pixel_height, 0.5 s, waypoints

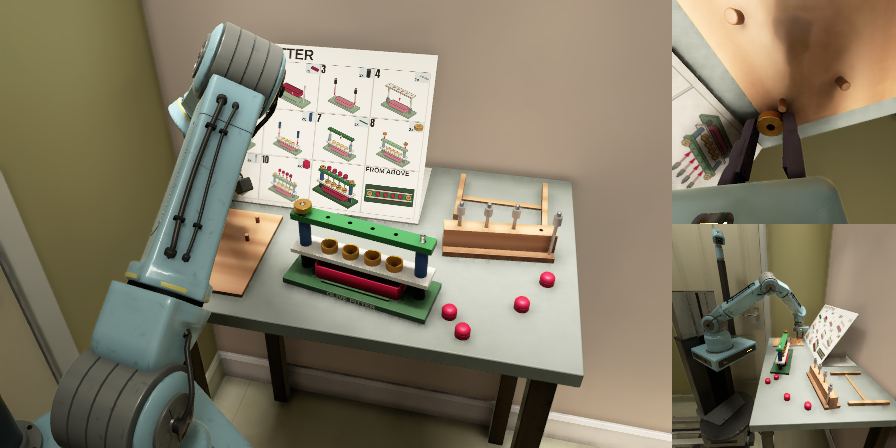R -253 709 966, 0 100 0, -42 0 -91, 28. Base. Camera 736, -2 62 79, 100 3 0

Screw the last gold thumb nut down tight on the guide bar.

R222191052500499500496 B500500500
